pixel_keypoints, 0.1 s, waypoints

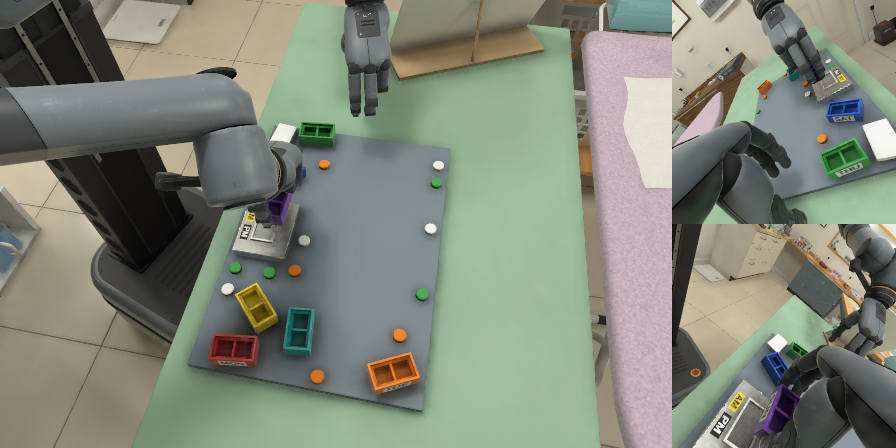R -89 -34 733, 3 55 83, 19 -82 54, 51, tips 18 14 124, 27 82 125, 6 82 125, -14 43 56. L 37 -212 844, 3 55 83, -12 -82 55, 49, tips 17 -14 124, 27 -80 125, 6 -80 124, -13 -40 66. Base. Camera 674, -2 -55 -83

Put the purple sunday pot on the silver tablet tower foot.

R416382502424492507435444497t504540488i498479496m500480495r500500500 L523210500520285499525325502t500500500i500501500m500500501r500500500 B500500500
